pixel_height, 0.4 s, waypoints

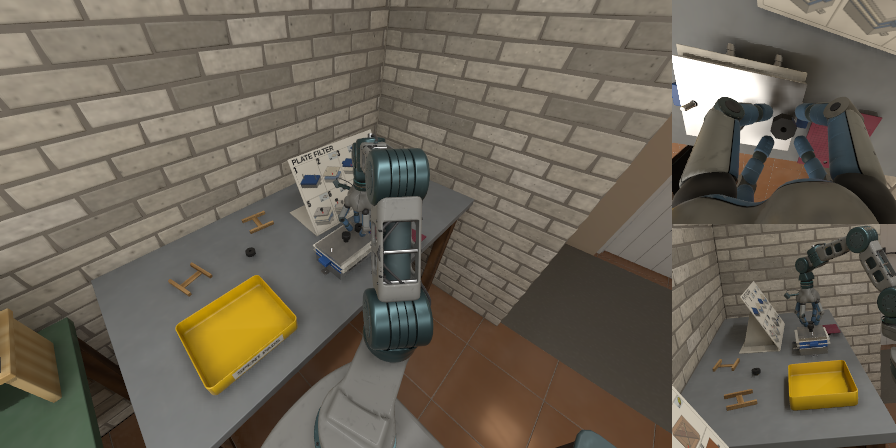R 81 597 669, 0 100 0, 98 0 19, 48, tips 0 -33 157, 34 0 158, 0 34 158, -34 0 158. Base. Camera 705, 0 66 75, 100 0 0

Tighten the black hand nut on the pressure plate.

R359224107500388500499t500500500i500500500m500500500r500500500 B500500500
